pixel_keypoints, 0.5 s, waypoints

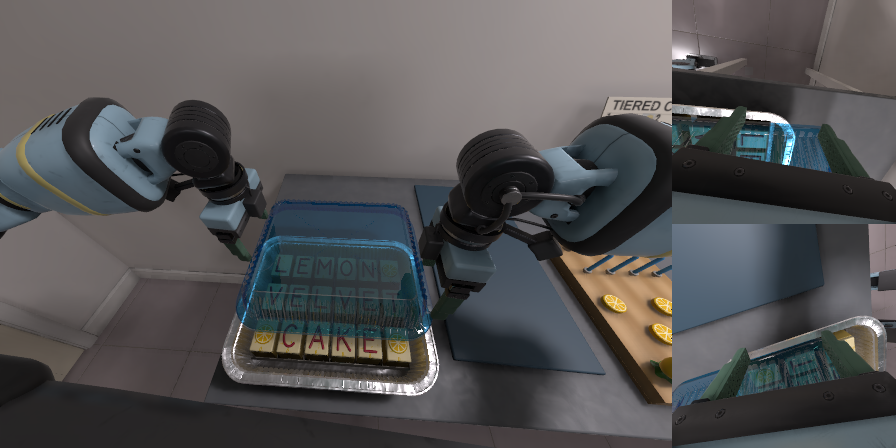R 163 100 372, -1 73 68, -15 67 -72, 89. L -163 19 444, 2 59 81, 14 -80 58, 90. Base. Head 7 48. Camera 439, 0 -67 -74

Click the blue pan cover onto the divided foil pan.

R639570369599592409612700385 L377488395419511424395591412 B500500500 E499500
